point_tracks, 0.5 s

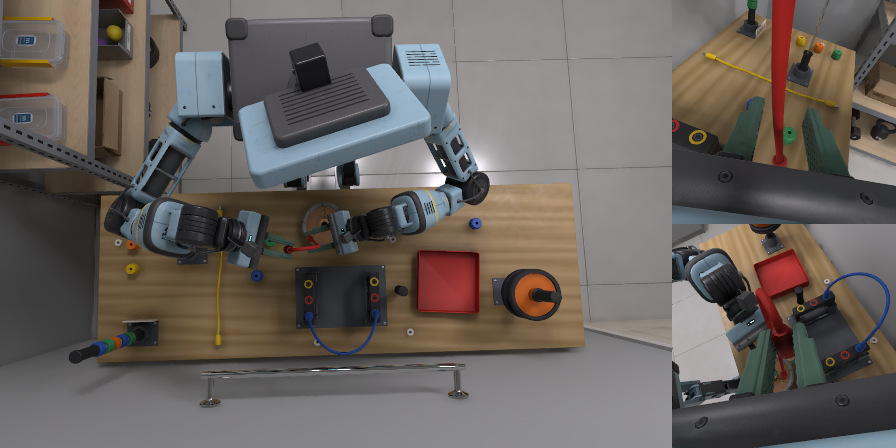R -108 55 942, 74 24 63, -22 97 -11, 17. L -68 49 1173, -90 26 36, -24 -97 9, 36. Base. Camera 1441, 1 -10 -99
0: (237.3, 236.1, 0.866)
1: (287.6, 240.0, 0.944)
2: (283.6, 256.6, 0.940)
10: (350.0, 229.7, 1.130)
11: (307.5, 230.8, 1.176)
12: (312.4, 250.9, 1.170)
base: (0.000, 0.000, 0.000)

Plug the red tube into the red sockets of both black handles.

0: (237.2, 236.1, 0.866)
1: (286.7, 243.8, 0.943)
2: (284.5, 252.8, 0.941)
10: (353.3, 232.4, 1.194)
11: (313.0, 233.4, 1.240)
12: (317.7, 252.5, 1.235)
